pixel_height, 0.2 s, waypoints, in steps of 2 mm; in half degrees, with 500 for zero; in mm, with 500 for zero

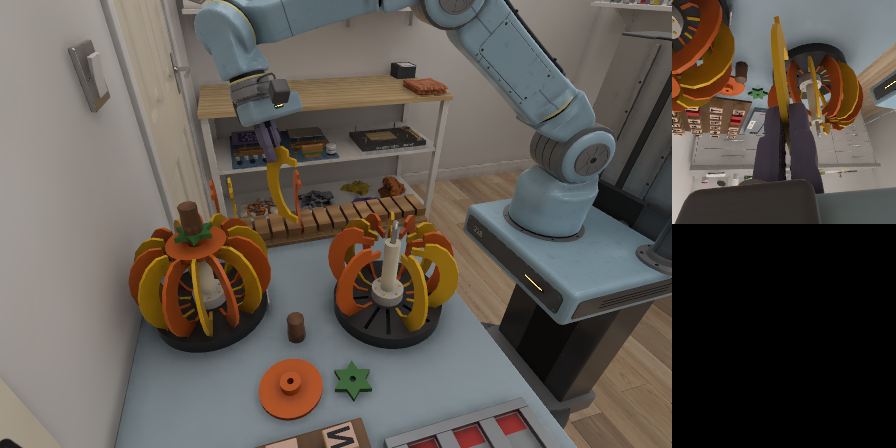R -103 238 557, 28 92 -26, 66 1 75, 4. Camera 1311, 0 56 83, 100 -1 0

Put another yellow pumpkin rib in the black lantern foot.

R309147558501442500496
